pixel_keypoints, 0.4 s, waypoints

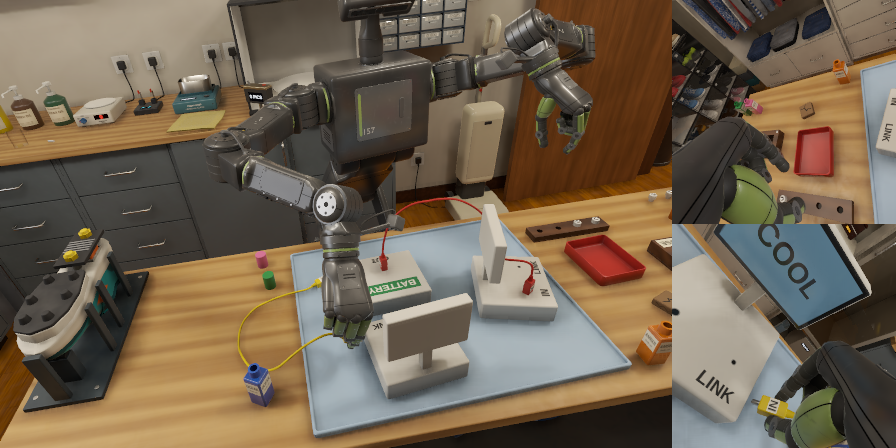R 24 190 687, -11 84 52, 26 53 -80, 6, tips 16 31 125, 16 58 126, 7 45 64, -10 43 56, -22 41 51. L 438 -159 811, 9 82 57, -66 -38 65, 17, tips 15 -25 124, 15 -69 125, 6 -43 74, -10 -40 66, -22 -39 59. Base. Camera 612, -9 -82 -57

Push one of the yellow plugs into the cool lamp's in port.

R526576491517652491521665498t501506498i501493498m500499502r500499502l500500502 L732289500709377498725383502t500501500i500500499m500500500r500500500l501500500 B500500500
